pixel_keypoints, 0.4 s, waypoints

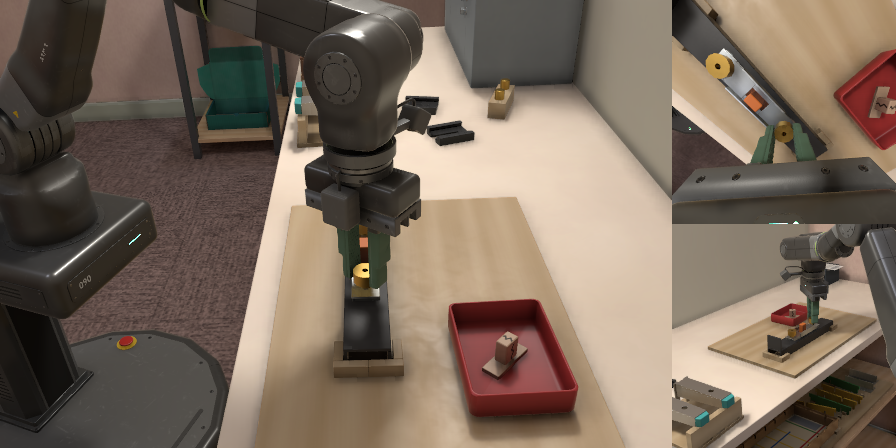R 31 49 687, 6 85 53, 79 29 -55, 24. Camera 482, -6 -84 -53

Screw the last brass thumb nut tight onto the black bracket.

R523420502526552508528584496
